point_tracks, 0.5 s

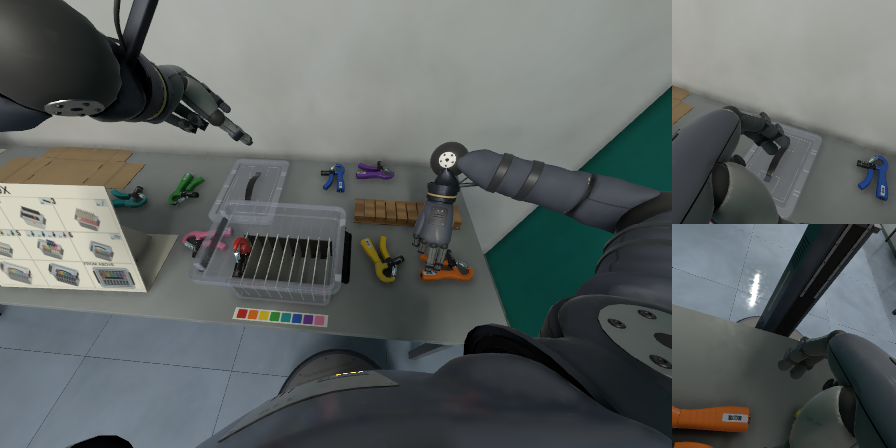R 246 69 557, 18 61 77, -37 77 -53, 75, tips 15 2 124, 24 92 126, 6 92 125, -9 40 66, -21 39 60. L -170 -164 365, 41 16 90, 62 68 -40, 75, tips 15 -2 124, 24 -92 125, 6 -92 126, -10 -40 66, -22 -39 59. Base. Camera 621, 0 -59 -81
0: (443.2, 220.9, 0.465)
1: (436.4, 235.7, 0.582)
2: (431.1, 267.5, 0.532)
3: (0.015, 0.002, 0.124)
4: (0.024, 0.092, 0.126)
5: (0.006, 0.092, 0.125)
6: (-0.009, 0.040, 0.066)
7: (-0.021, 0.039, 0.060)
10: (144.0, 63.4, 0.257)
11: (243.8, 137.5, 0.346)
12: (218.6, 108.6, 0.384)
13: (0.015, -0.002, 0.124)
14: (0.024, -0.092, 0.125)
15: (0.006, -0.092, 0.126)
16: (-0.010, -0.040, 0.066)
17: (-0.022, -0.039, 0.059)
base: (0.000, 0.000, 0.000)

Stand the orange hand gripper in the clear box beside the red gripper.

0: (463.5, 231.2, 0.499)
1: (445.8, 241.7, 0.622)
2: (453.7, 273.7, 0.566)
3: (0.015, 0.001, 0.124)
6: (-0.010, 0.040, 0.066)
7: (-0.021, 0.040, 0.060)
10: (143.9, 63.4, 0.257)
11: (243.8, 137.5, 0.346)
12: (218.5, 108.6, 0.384)
13: (0.015, -0.003, 0.124)
14: (0.023, -0.091, 0.125)
17: (-0.021, -0.039, 0.059)
